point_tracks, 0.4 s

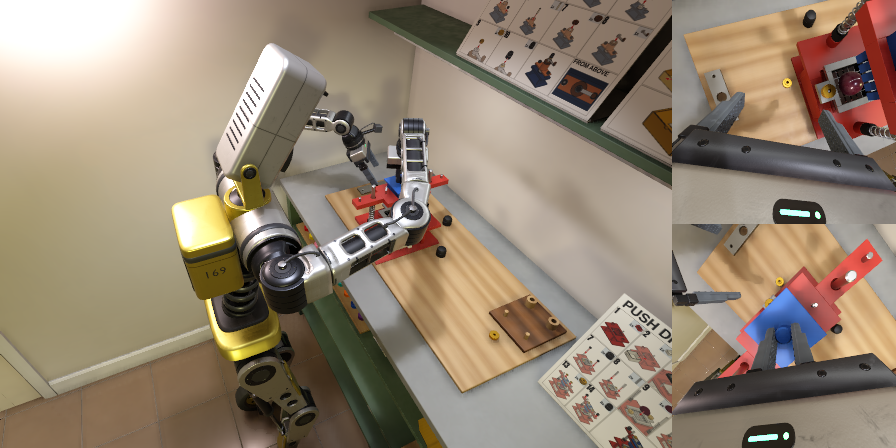R 203 -137 1249, 3 50 87, 99 7 -8, 21. L 130 -175 1408, 52 68 52, -10 66 -75, 104. Base. Camera 987, 0 -75 -66
0: (407.1, 151.6, 1.145)
1: (395.6, 177.0, 1.251)
2: (409.3, 177.8, 1.247)
10: (356.0, 143.8, 1.345)
11: (372.8, 181.9, 1.361)
12: (374.0, 161.3, 1.454)
base: (0.000, 0.000, 0.000)

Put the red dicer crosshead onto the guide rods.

0: (406.2, 157.4, 1.156)
1: (396.4, 182.1, 1.262)
2: (406.8, 182.8, 1.259)
10: (355.9, 143.8, 1.345)
11: (372.6, 181.9, 1.361)
12: (373.9, 161.3, 1.454)
